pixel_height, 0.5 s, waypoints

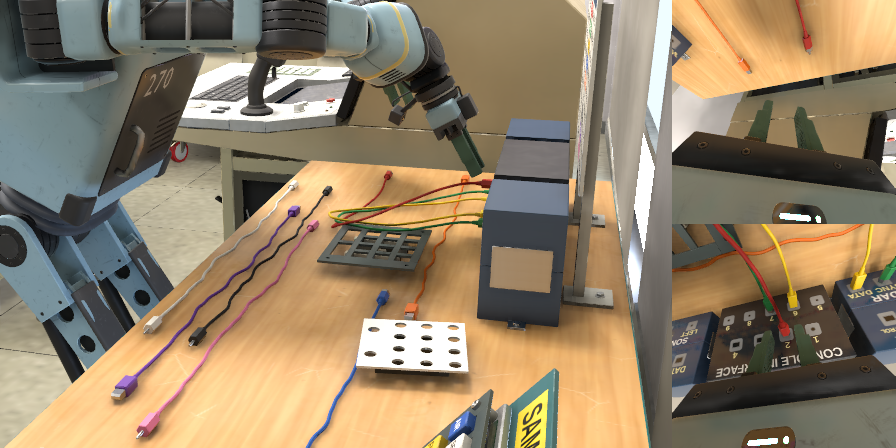R 234 395 1439, 49 87 -11, 24 0 97, 30. L 136 357 1803, 37 86 35, -69 0 73, 32. Base. Camera 528, 0 33 94, 100 0 0

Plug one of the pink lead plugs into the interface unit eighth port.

R426153164500517500502 L375120150500482500500 B500500500
